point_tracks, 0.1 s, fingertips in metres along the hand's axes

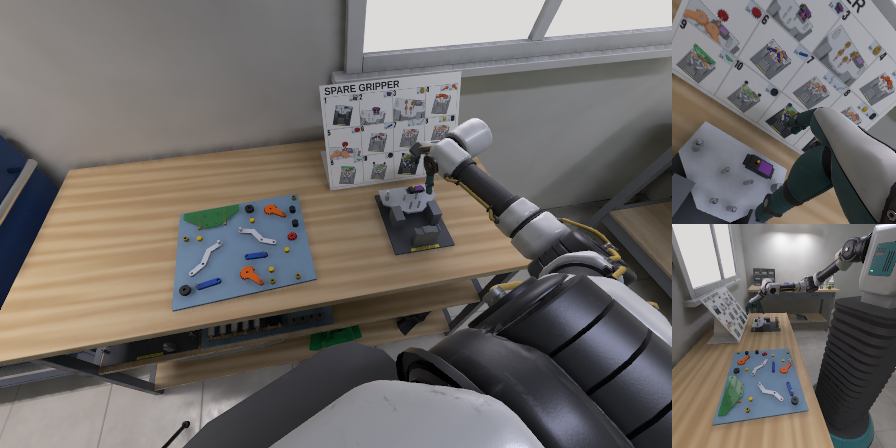R 241 -139 834, -1 60 80, -18 -79 59, 96, tips 15 -13 123, 24 107 124, 6 106 125, -10 40 66, -21 39 57. Base. Head -31 53. Camera 1493, 0 -59 -80
0: (432.0, 138.6, 0.738)
1: (427.8, 188.6, 0.800)
2: (413.6, 160.0, 0.868)
3 thumb: (0.015, -0.013, 0.123)
4 index: (0.024, 0.107, 0.124)
5 middle: (0.006, 0.106, 0.125)
6 ring: (-0.010, 0.040, 0.066)
7 little: (-0.021, 0.039, 0.057)
base: (0.000, 0.000, 0.000)
head: (-0.548, 0.922)

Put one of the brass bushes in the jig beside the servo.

0: (431.2, 139.1, 0.737)
1: (427.0, 189.1, 0.799)
2: (412.8, 160.5, 0.867)
3 thumb: (0.015, -0.006, 0.124)
4 index: (0.024, 0.099, 0.125)
5 middle: (0.006, 0.099, 0.125)
7 little: (-0.021, 0.039, 0.059)
head: (-0.547, 0.922)
